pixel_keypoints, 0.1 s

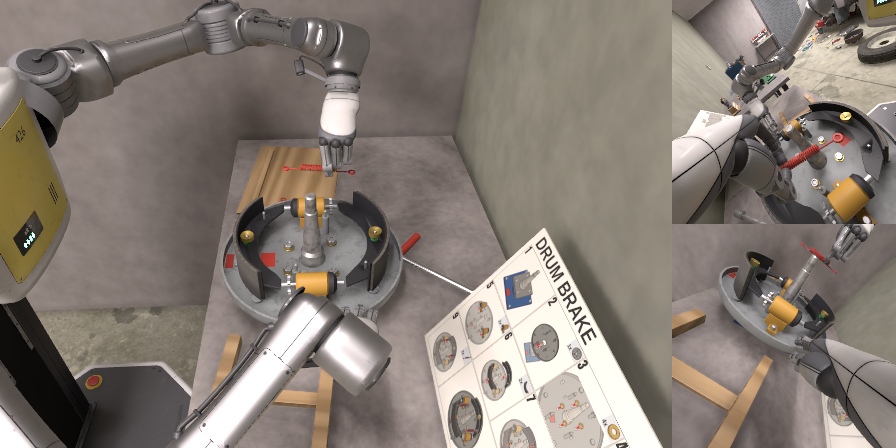R 19 242 830, 0 75 66, 11 -65 75, 39, tips 31 105 101, 29 155 105, 5 166 110, -19 156 105. L -9 -106 978, -1 75 66, 7 -66 75, 0, tips 18 -41 121, 19 -63 122, 7 -48 68, -11 -47 60. Base. Camera 804, 0 -76 -65

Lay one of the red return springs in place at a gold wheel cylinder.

R512649502508739503512696498t500500500i500500500m499497503r500500501 L500350434500430442500442436t502475487i505523485m500500500r500500500 B500500500
